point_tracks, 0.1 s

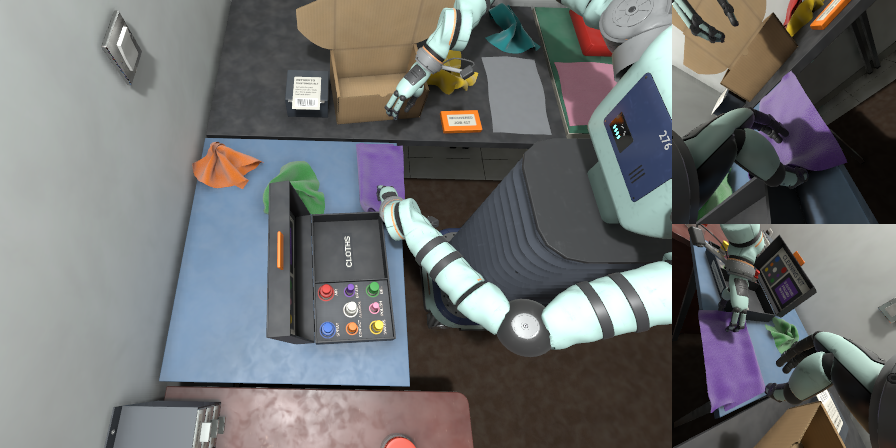R 159 -274 886, -9 43 90, -81 49 -31, 26, tips 13 20 104, 17 59 105, 3 58 105. L 129 -40 941, -3 34 94, 18 93 -33, 50, tips 12 -8 104, 18 -70 105, 3 -70 105. Base. Camera 870, 2 -39 -92
0: (414.1, 70.8, 0.778)
1: (407.3, 106.9, 0.893)
2: (393.0, 114.3, 0.879)
3: (0.013, 0.020, 0.104)
4: (0.017, 0.059, 0.105)
5: (0.003, 0.058, 0.105)
10: (393.2, 187.2, 0.828)
11: (388.0, 219.9, 0.929)
12: (381.9, 195.3, 0.952)
13: (0.012, -0.008, 0.104)
14: (0.018, -0.070, 0.105)
15: (0.003, -0.070, 0.105)
base: (0.000, 0.000, 0.000)

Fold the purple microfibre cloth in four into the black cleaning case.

0: (414.1, 70.8, 0.778)
1: (407.4, 106.9, 0.893)
2: (393.0, 114.3, 0.879)
4: (0.017, 0.059, 0.106)
5: (0.003, 0.059, 0.106)
10: (393.1, 187.7, 0.832)
11: (387.9, 220.2, 0.933)
12: (381.9, 195.7, 0.956)
13: (0.013, -0.008, 0.104)
14: (0.018, -0.071, 0.106)
